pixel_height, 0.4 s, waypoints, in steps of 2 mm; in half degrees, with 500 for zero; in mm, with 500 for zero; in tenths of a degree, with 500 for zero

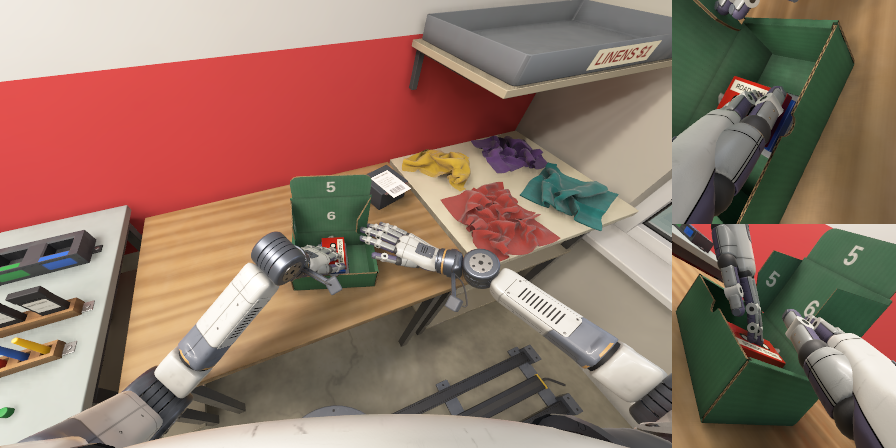R 129 586 365, -51 82 27, -72 -57 40, 30, tips 56 104 74, 28 144 97, 3 153 102, -18 144 97, -40 123 85. L -51 587 298, -8 99 -14, -48 -17 -86, 32, tips 56 -104 75, 27 -144 96, 4 -157 97, -18 -145 98, -40 -123 85. Base. Camera 1379, 0 76 65, 100 0 0

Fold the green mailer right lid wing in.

R370249397501515500499t500500500i500500500m502501499r500501499l500500500 L314286393495500502485t500500500i500501501m500515516r501500500l500500500 B500500500
